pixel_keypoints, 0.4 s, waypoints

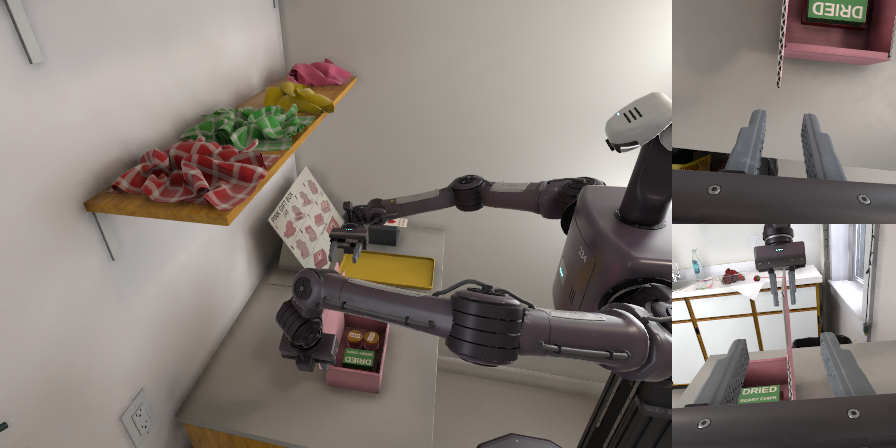R 19 94 1148, -21 53 -82, -98 -5 22, 57. L -43 311 899, 12 65 75, 98 6 -21, 28. Base. Camera 911, -5 -85 -53

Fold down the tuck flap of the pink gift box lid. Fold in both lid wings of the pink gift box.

R509529461510567460493565455 L472654550492691544472688545 B500500500
